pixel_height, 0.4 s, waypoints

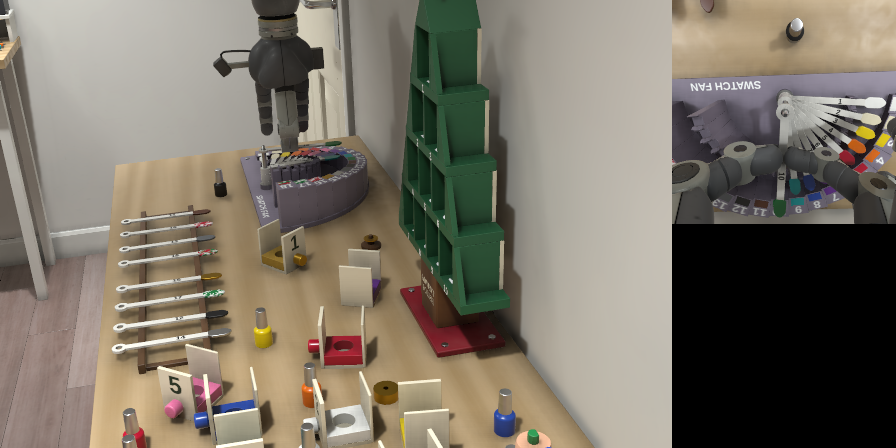R -102 438 1282, 0 100 0, -12 0 99, 1, tips 0 -14 158, 30 106 170, 0 10 160, -30 107 171. Camera 513, -2 41 91, 100 6 0

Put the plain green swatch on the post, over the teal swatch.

R287147072500500500499t500503499i500500500m500496498r500500500
